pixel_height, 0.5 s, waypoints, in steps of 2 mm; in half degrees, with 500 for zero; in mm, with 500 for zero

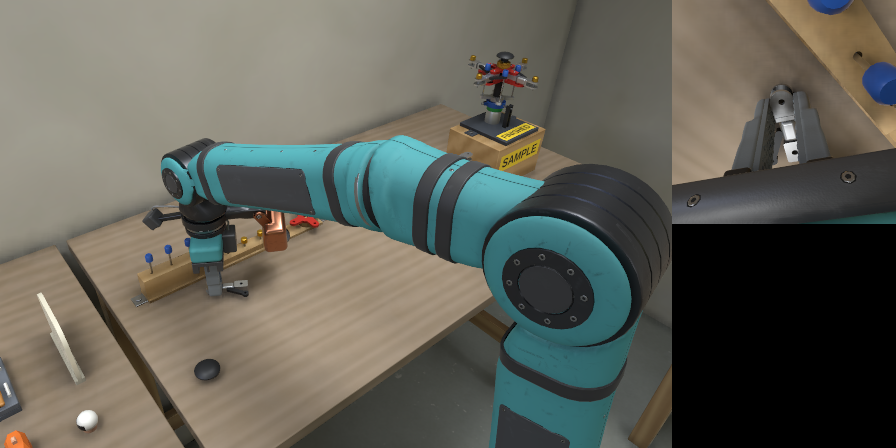R -197 630 687, 1 100 0, -15 0 99, 17. Camera 1499, 1 59 81, 100 -2 0

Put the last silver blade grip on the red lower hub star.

R227218499499469501483
